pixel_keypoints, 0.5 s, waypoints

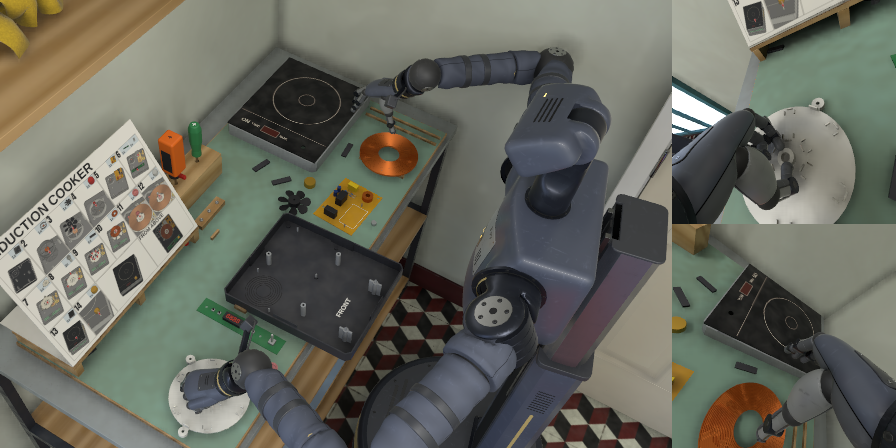R 95 -266 1852, -8 61 79, -78 -53 32, 96, tips 15 -12 123, 21 106 124, 4 106 125, -13 107 122, -28 104 102. L -257 347 1491, -2 53 85, 100 5 -1, 9, tips 18 -30 107, 18 -62 108, 7 -45 63, -10 -43 56, -22 -42 51. Base. Camera 2253, 8 -61 -79

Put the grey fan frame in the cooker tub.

R541288498554359498517326498t500500500 L364725500378754501368753501t500492496i502509495m500500500r500500500l501500500 B500500500
